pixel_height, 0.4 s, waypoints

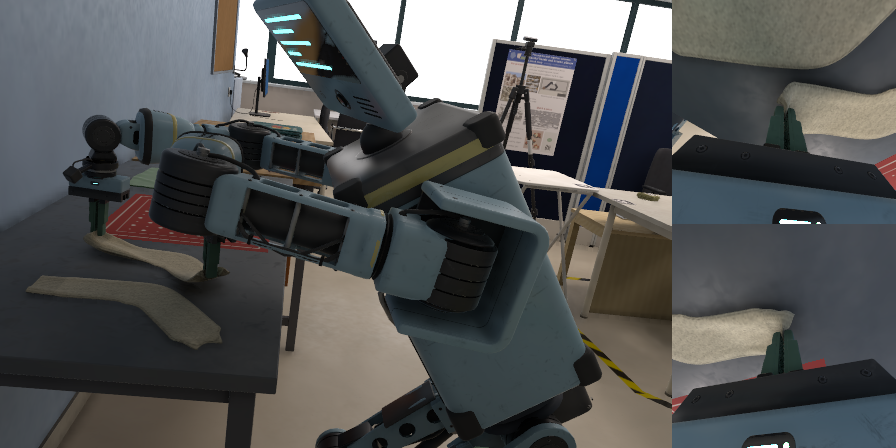R -467 401 1138, -2 100 -1, -100 -2 2, 4. L -191 402 984, 0 100 1, -56 -1 83, 4. Base. Camera 618, 4 27 96, 99 -13 0

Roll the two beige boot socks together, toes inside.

R082225247501495500496 L206266247500495499501 B500500500
